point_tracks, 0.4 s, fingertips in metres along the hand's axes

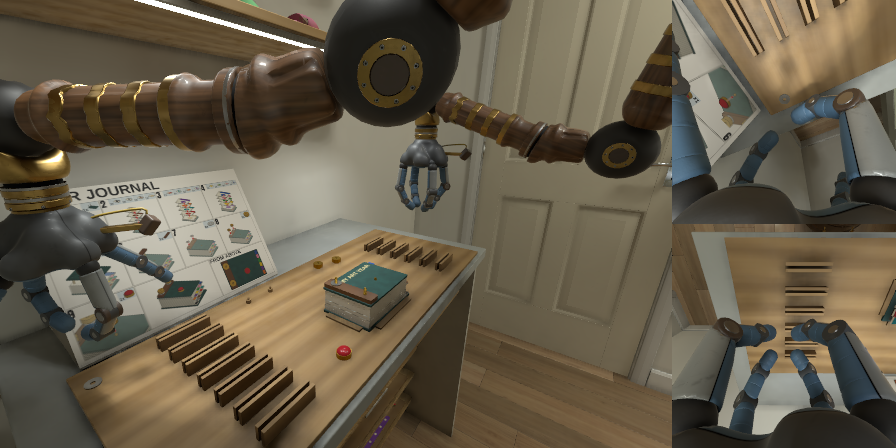R 244 -58 886, 1 95 30, -99 5 -12, 36, tips 0 -28 178, 27 0 178, 0 27 178, -27 0 178. L -358 152 430, 1 95 30, 94 9 -33, 32, tips 0 26 163, 147 0 157, 0 -25 163, -147 0 157. Base. Camera 1168, -1 -95 -30
0: (423.0, 160.4, 0.851)
1: (429.2, 202.3, 0.890)
2: (410.6, 203.1, 0.883)
3 thumb: (0.000, -0.028, 0.178)
4 index: (0.027, 0.000, 0.178)
5 middle: (0.000, 0.027, 0.178)
6 ring: (-0.027, 0.000, 0.178)
10: (54.6, 252.3, 0.394)
11: (91.1, 336.0, 0.421)
12: (66.6, 328.2, 0.438)
13 thumb: (0.000, 0.026, 0.163)
14 index: (0.147, 0.000, 0.157)
15 middle: (0.000, -0.025, 0.163)
16 ring: (-0.147, 0.000, 0.157)
base: (0.000, 0.000, 0.000)

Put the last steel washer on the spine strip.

0: (422.9, 160.4, 0.851)
1: (429.4, 202.3, 0.890)
2: (410.2, 203.1, 0.883)
3 thumb: (0.000, -0.029, 0.178)
4 index: (0.028, 0.000, 0.178)
5 middle: (0.000, 0.028, 0.179)
6 ring: (-0.029, 0.000, 0.179)
10: (58.4, 263.1, 0.399)
11: (94.4, 345.2, 0.426)
12: (69.6, 337.2, 0.443)
14 index: (0.146, 0.000, 0.157)
16 ring: (-0.146, 0.000, 0.157)
